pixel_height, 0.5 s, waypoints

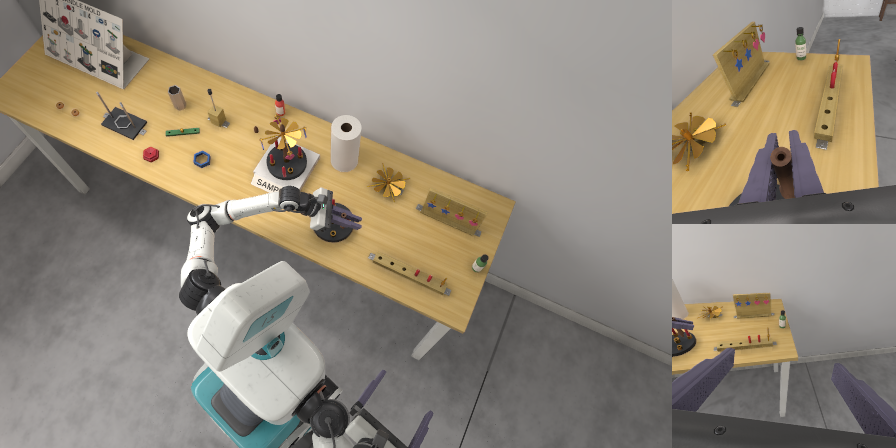R 181 1238 121, 51 53 68, 76 10 -64, 128. L 98 1520 689, 82 58 -5, -6 0 -100, 15. Base. Camera 1642, 2 91 41, 100 -2 0

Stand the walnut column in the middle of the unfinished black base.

R403395404500500500500 L333225094499486501491 B500500500
